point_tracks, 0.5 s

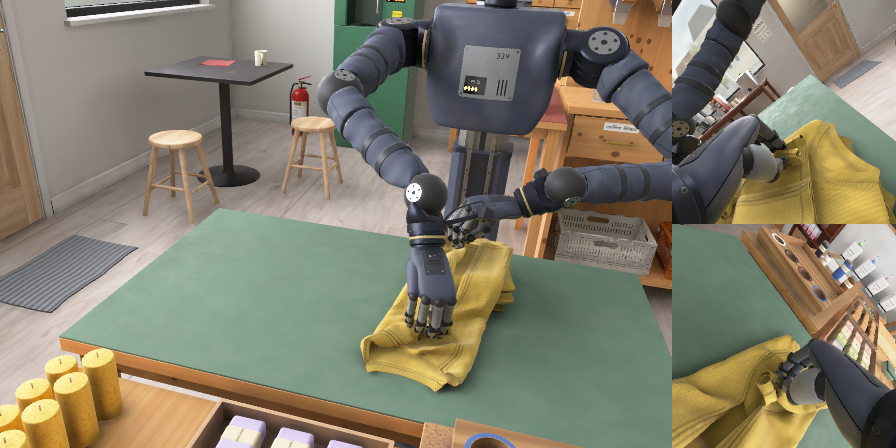R 165 173 930, -5 87 50, 9 50 -86, 0, tips 17 50 120, 22 59 127, 4 54 125, -13 49 122, -27 50 109. L 254 34 1118, -40 80 46, 89 45 0, 0, tips 9 -45 122, 17 -56 125, 3 -58 126, -13 -51 122, -28 -52 110. Base. Camera 583, 3 -90 -43
0: (443.2, 266.6, 0.870)
1: (431.4, 321.6, 0.938)
2: (434.3, 329.5, 0.921)
3: (0.017, 0.050, 0.120)
4: (0.022, 0.059, 0.127)
5: (0.004, 0.054, 0.125)
6: (-0.013, 0.049, 0.122)
7: (-0.027, 0.050, 0.109)
10: (491.9, 190.8, 1.063)
11: (465.1, 241.8, 1.118)
12: (456.2, 237.4, 1.118)
13: (0.009, -0.045, 0.122)
14: (0.017, -0.056, 0.125)
15: (0.003, -0.058, 0.126)
16: (-0.013, -0.051, 0.122)
17: (-0.028, -0.052, 0.110)
base: (0.000, 0.000, 0.000)

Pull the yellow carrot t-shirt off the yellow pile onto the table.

0: (444.0, 267.3, 0.867)
1: (431.2, 320.0, 0.941)
2: (436.0, 333.0, 0.913)
3: (0.015, 0.031, 0.125)
4: (0.021, 0.062, 0.125)
5: (0.004, 0.062, 0.125)
6: (-0.013, 0.059, 0.122)
7: (-0.028, 0.062, 0.109)
10: (490.8, 190.0, 1.063)
11: (471.3, 243.8, 1.117)
12: (456.9, 237.9, 1.118)
13: (0.015, -0.032, 0.124)
14: (0.021, -0.061, 0.125)
15: (0.004, -0.061, 0.125)
16: (-0.013, -0.061, 0.121)
17: (-0.028, -0.061, 0.110)
